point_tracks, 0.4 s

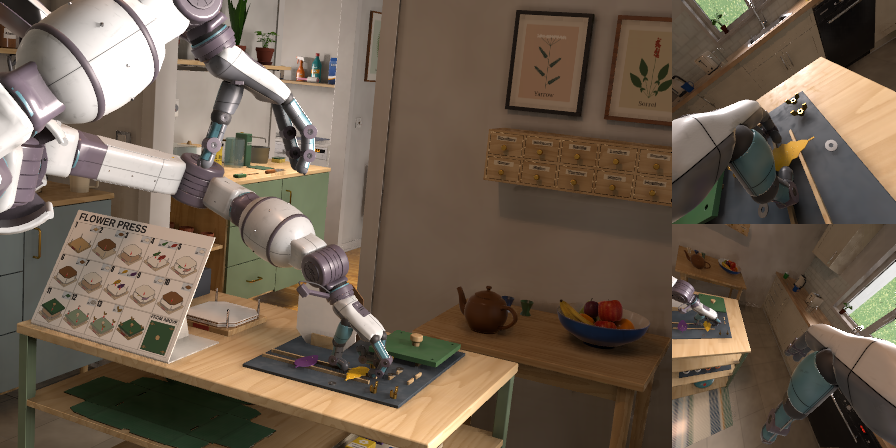R -124 -98 1310, -7 98 18, 94 1 34, 119, tips 21 -14 152, 30 130 154, 6 130 155. L 50 332 1931, -8 98 18, -89 -16 43, 29, tips 24 -24 133, 25 -92 135, 9 -54 93. Base. Camera 687, 8 -98 -18
0: (257.0, 76.8, 1.288)
1: (206.7, 156.2, 1.286)
2: (296.9, 159.2, 1.333)
3: (0.021, -0.014, 0.152)
4: (0.030, 0.130, 0.154)
5: (0.006, 0.130, 0.155)
10: (362.4, 321.0, 1.910)
11: (347.7, 370.5, 1.942)
12: (367.6, 375.6, 1.921)
13: (0.024, -0.024, 0.133)
14: (0.025, -0.092, 0.135)
15: (0.009, -0.054, 0.093)
base: (0.000, 0.000, 0.000)

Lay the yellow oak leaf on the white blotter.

0: (256.9, 76.9, 1.288)
1: (206.5, 156.3, 1.286)
2: (296.8, 159.3, 1.333)
10: (362.1, 321.6, 1.910)
11: (347.4, 371.1, 1.942)
12: (367.3, 376.2, 1.921)
